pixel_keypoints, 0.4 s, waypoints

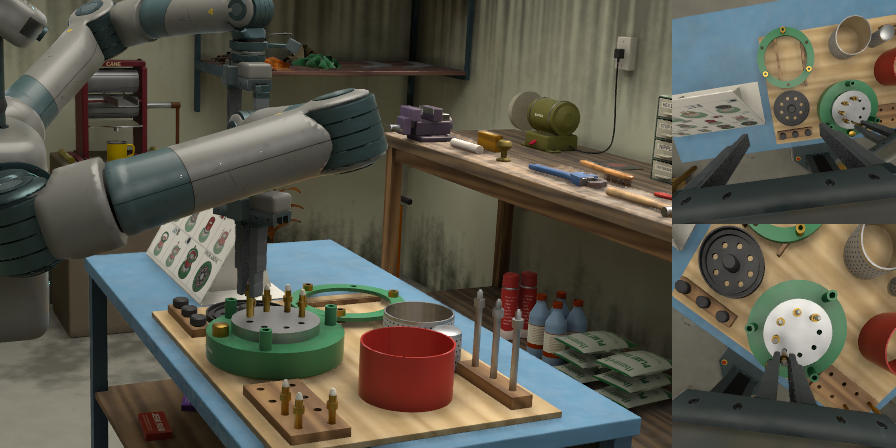R -142 106 1801, -4 98 22, 81 16 -57, 15. L -167 -135 2020, -4 97 22, 40 22 -89, 128. Base. Camera 646, 4 -97 -22

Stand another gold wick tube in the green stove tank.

R415491500408594499420599501 L411293500 B500500500
